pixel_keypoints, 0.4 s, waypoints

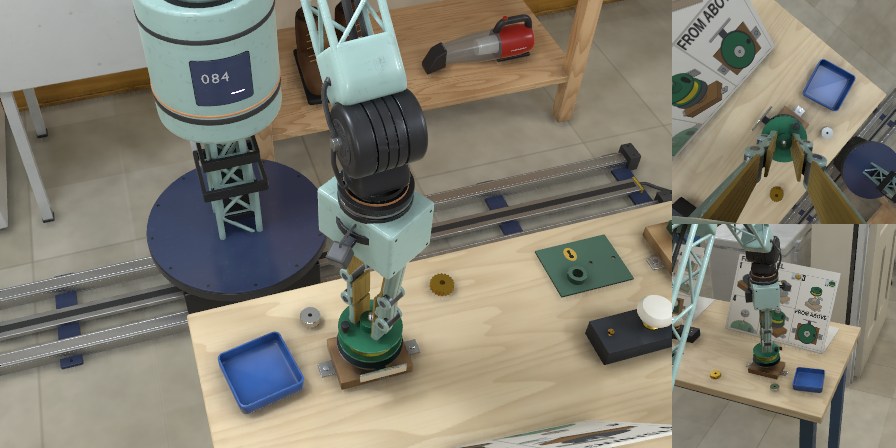R 48 125 1142, 1 66 75, -73 -51 46, 28. Camera 1052, -1 -67 -75

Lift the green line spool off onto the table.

R536543493544638495524615492
